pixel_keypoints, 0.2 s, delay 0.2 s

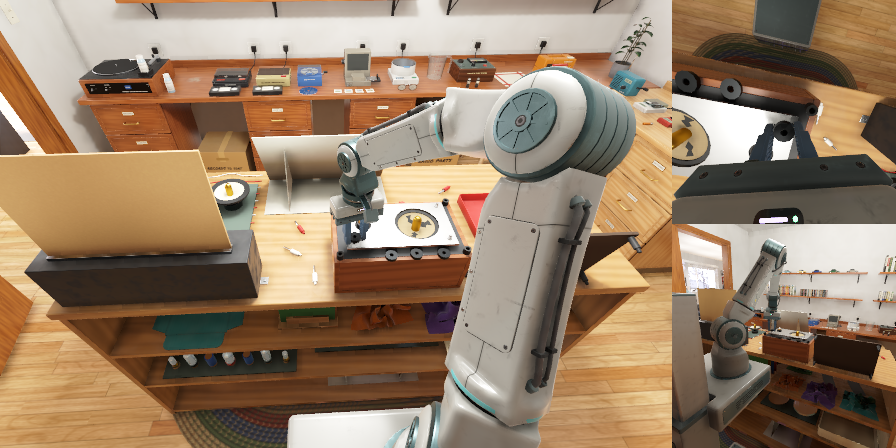R 46 30 773, 0 72 70, -94 23 -24, 29. Base. Head -3 45. Camera 736, 0 -71 -70

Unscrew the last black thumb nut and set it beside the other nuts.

R520461505521515501513519510 B500500500
